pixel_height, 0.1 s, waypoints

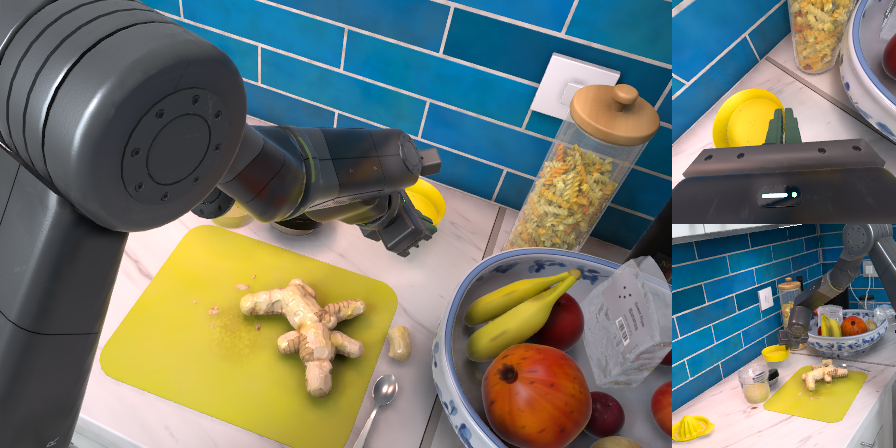R 185 599 553, 65 67 36, 39 11 -91, 3. Camera 674, 7 74 67, 100 -9 0

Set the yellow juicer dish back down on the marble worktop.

R427243038500501500497
